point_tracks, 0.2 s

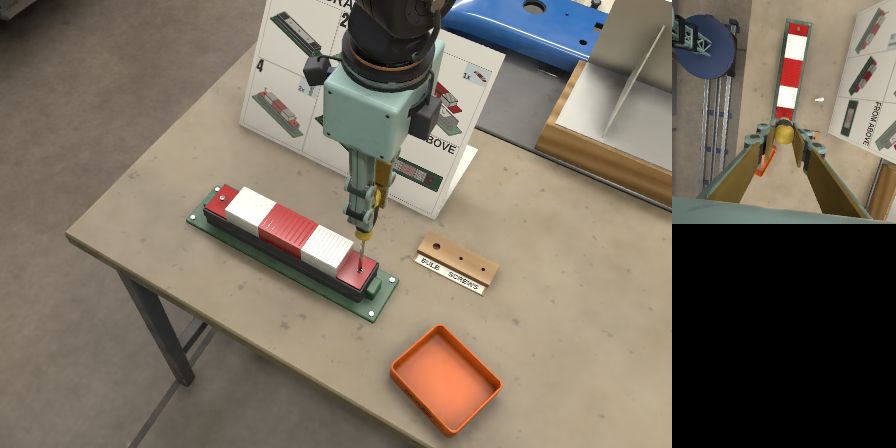R 43 -28 803, -3 55 83, 48 -72 50, 30. Camera 890, 3 -55 -83
0: (375.4, 140.6, 0.704)
1: (358.9, 215.4, 0.791)
2: (376.4, 188.3, 0.816)

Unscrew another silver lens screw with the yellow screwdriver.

0: (375.6, 141.2, 0.704)
1: (366.2, 214.6, 0.793)
2: (369.8, 189.1, 0.816)
